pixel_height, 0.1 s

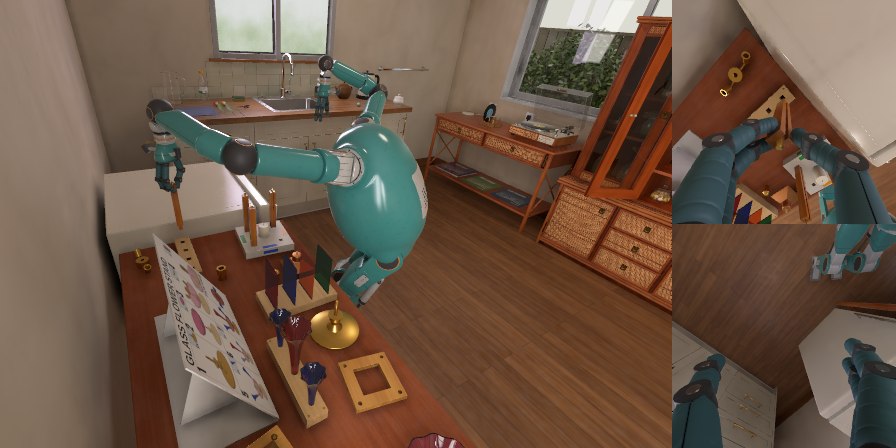R -34 407 1744, 0 100 0, -26 0 -96, 126, tips 0 -75 146, 12 74 147, -12 74 147. L -488 498 1016, 0 100 0, 26 0 97, 14, tips 0 16 145, 12 -15 146, -12 -15 146. Base. Camera 737, 4 51 86, 100 -8 0

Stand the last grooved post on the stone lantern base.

R322114330500500500500i500500500m500500500 L170171287500500500486t500488495i500510496m500511496 B500500500
